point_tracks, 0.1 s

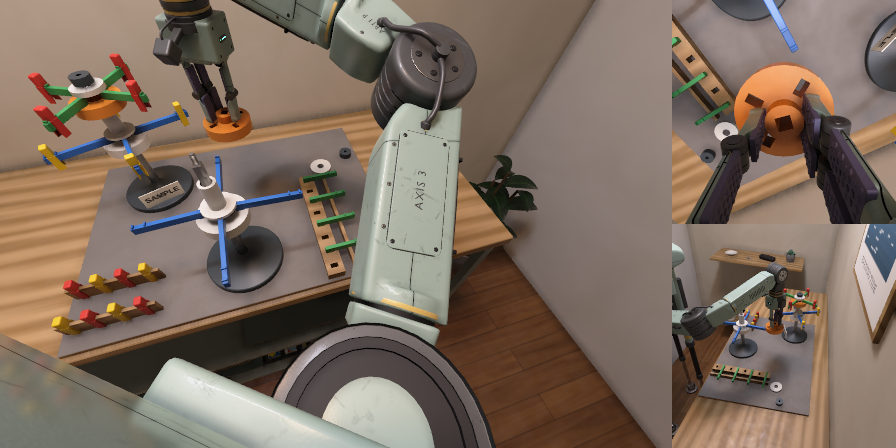R -209 -213 511, 0 58 81, -97 -21 14, 30. Base. Camera 539, 0 -59 -81
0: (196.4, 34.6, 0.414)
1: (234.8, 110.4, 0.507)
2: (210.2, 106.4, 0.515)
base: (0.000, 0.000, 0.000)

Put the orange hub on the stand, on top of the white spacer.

0: (177.1, 9.7, 0.359)
1: (216.2, 98.5, 0.455)
2: (205.0, 97.3, 0.457)
